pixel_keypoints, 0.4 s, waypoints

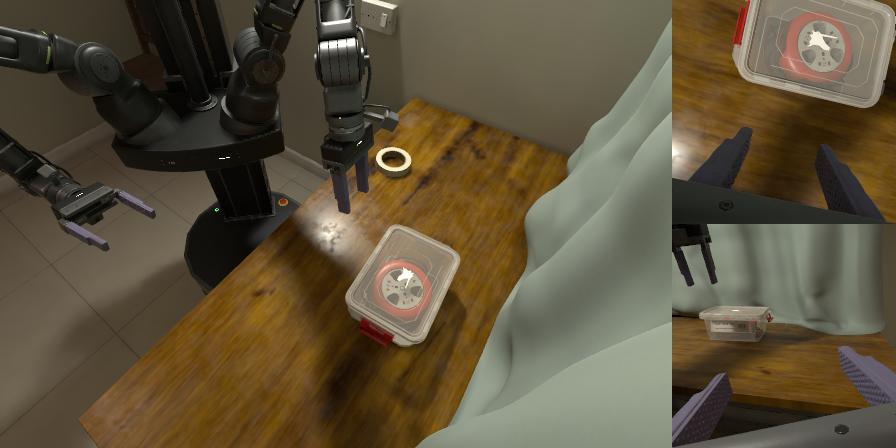R -462 8 721, 89 43 -17, -41 57 -71, 110. L 37 -58 683, 12 73 67, -54 61 -58, 66. Camera 742, 0 -59 -80

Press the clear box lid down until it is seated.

R251470500316480500265531500 L499359508495456505517423506
